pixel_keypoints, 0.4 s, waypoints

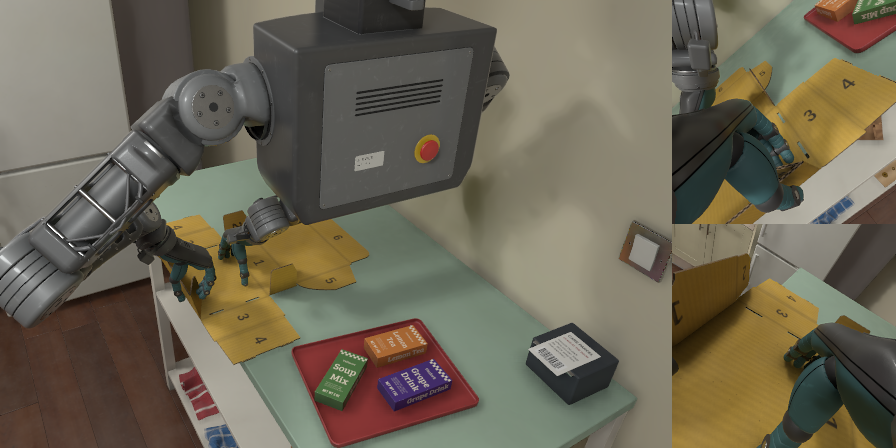R -246 104 1407, -17 85 50, -55 -50 67, 96, tips 14 -13 122, 21 103 125, 4 104 125, -12 104 122. L -301 148 1259, -9 85 52, -90 15 -41, 26, tips 16 -19 124, 21 -60 125, 4 -58 125, -12 -69 122. Base. Camera 865, 5 -84 -53

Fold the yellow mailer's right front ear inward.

R404512507411593507392558504t504508502i500500500m498483503r500500500 L354534500348607501366601499t500500500i500506500m500497500r500500500 B500500500
